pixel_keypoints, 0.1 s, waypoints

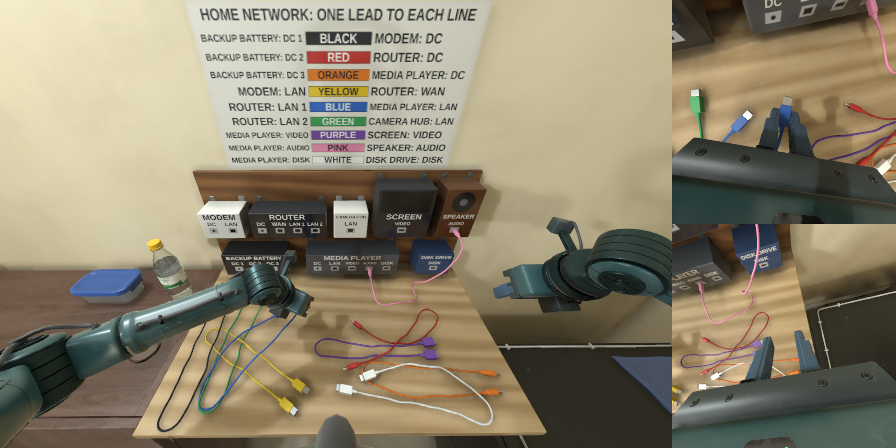R 343 135 462, 0 43 90, 100 0 0, 30. L -89 211 618, 24 47 85, 88 26 -39, 14. Base. Head 0 34. Camera 588, 0 -83 -56

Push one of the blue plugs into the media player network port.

R724580500659600500684600500 L486579561495593570487593551 B500500500 E500498
